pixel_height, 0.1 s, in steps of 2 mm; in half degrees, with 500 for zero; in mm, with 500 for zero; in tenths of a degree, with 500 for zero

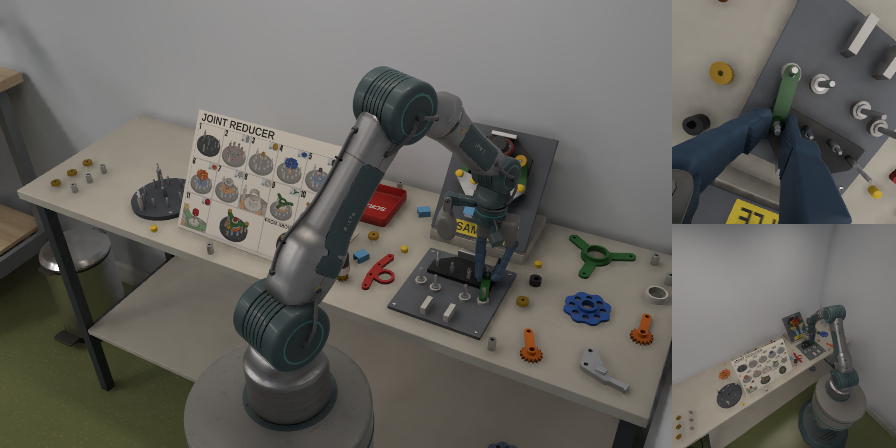R 273 1027 1202, -5 99 -11, -96 -2 29, 17. Base. Camera 1911, -3 59 81, 100 5 0

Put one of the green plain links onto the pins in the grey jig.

R482274441500500500510 B500500500
